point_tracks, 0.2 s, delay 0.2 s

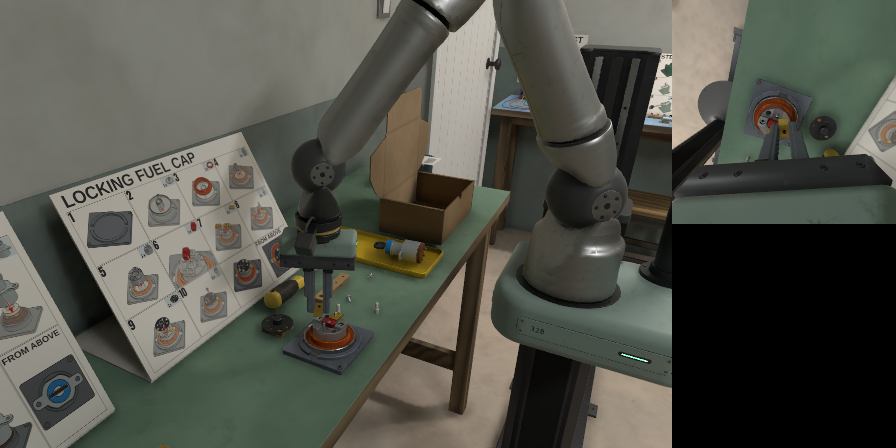R -27 124 824, -1 92 40, -100 -4 7, 13. Base. Camera 1327, 1 -91 -40
0: (317.7, 232.8, 0.776)
1: (328.5, 303.1, 0.823)
2: (307.3, 302.0, 0.826)
base: (0.000, 0.000, 0.000)

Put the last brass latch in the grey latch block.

0: (321.2, 238.9, 0.766)
1: (327.0, 310.8, 0.810)
2: (315.4, 307.4, 0.818)
